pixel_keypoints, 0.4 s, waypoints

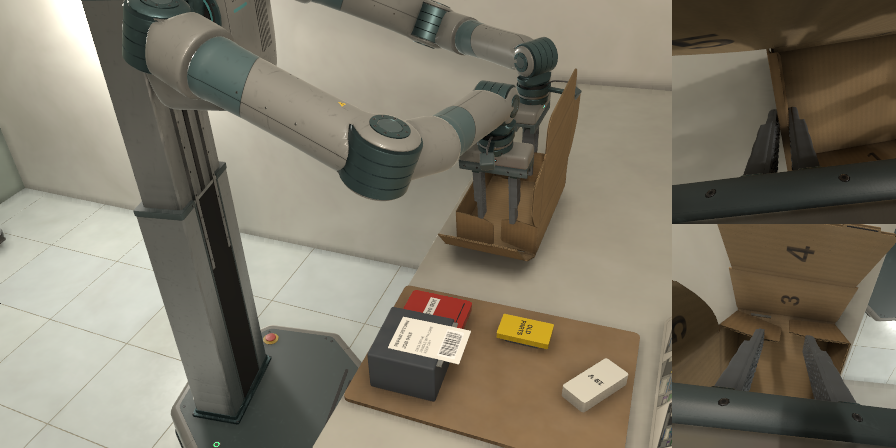R 322 -21 1342, 18 73 65, -87 -18 45, 52. L 436 -129 1523, 11 82 56, -47 54 -70, 12. Base. Camera 843, -10 -83 -55

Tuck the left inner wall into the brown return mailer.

R658419505678494504640484505 L694337499689414500692406497 B500500500
